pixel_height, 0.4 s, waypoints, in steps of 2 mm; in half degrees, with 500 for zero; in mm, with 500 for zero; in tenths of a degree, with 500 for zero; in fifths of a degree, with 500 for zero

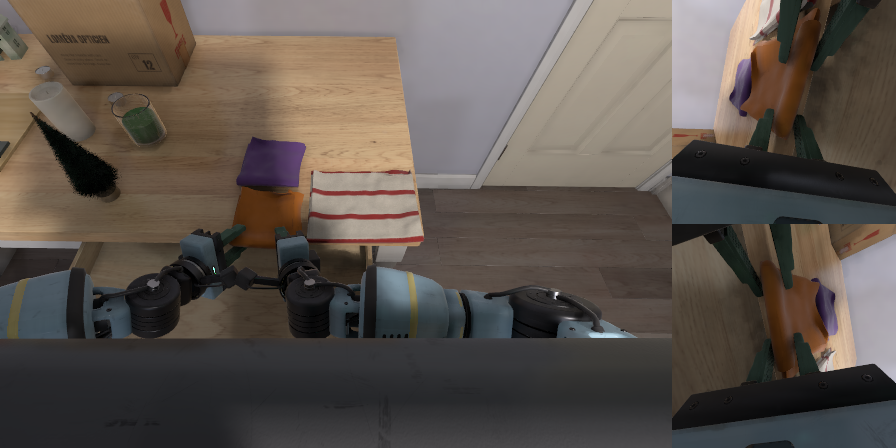R -107 567 312, -34 49 80, 0 -85 52, 28. L -191 568 318, 35 48 80, 1 86 -51, 29. Base. Head 0 58. Camera 1336, 0 85 53, 100 0 0

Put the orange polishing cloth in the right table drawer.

R280240387499500500486 L237239385499500500485 B500500500
